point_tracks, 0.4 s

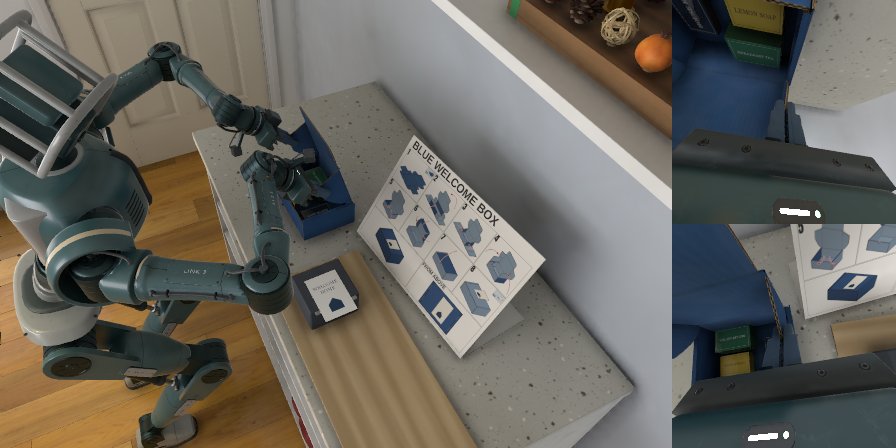R -31 -78 1301, 65 19 74, 45 68 -58, 2. L -115 -219 1413, 67 23 71, -37 -72 58, 2. Base. Camera 1093, 0 -64 -77
0: (287.0, 178.2, 1.212)
1: (320.4, 187.9, 1.307)
2: (324.4, 193.8, 1.294)
10: (256.0, 123.3, 1.328)
11: (289.9, 137.1, 1.419)
12: (292.6, 142.5, 1.406)
base: (0.000, 0.000, 0.000)

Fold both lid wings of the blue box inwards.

0: (273.2, 190.6, 1.245)
1: (314.1, 193.2, 1.323)
2: (316.9, 199.0, 1.311)
10: (247.9, 143.2, 1.345)
11: (286.1, 147.1, 1.427)
12: (289.1, 151.4, 1.415)
